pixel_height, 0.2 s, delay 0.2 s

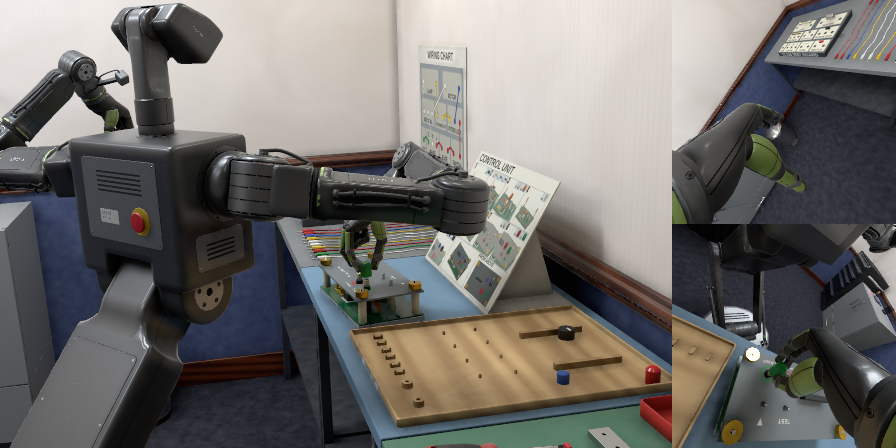R 37 461 1467, 1 100 -3, -100 1 -6, 15, tips 15 31 124, 24 61 125, 6 60 125, -10 43 56, -22 42 51. L -535 258 1851, 0 100 -1, -31 -1 -95, 96, tips 15 12 123, 21 -106 124, 4 -106 125, -13 -107 122, -28 -104 102. Base. Camera 579, -1 25 97, 100 5 0

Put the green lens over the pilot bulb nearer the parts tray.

R365264116500500501486t501510498i499494498m500497499r500500500l500500500 L119146321 B500500500
